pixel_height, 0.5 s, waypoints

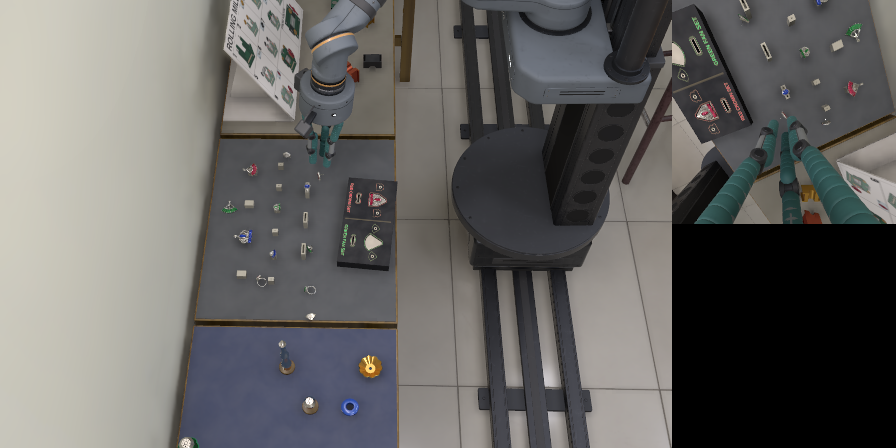R -68 1282 989, -10 99 -7, -96 -12 -26, 17. Base. Camera 1345, -2 84 54, 100 3 0

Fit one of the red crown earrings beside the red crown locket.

R318172013508500489500
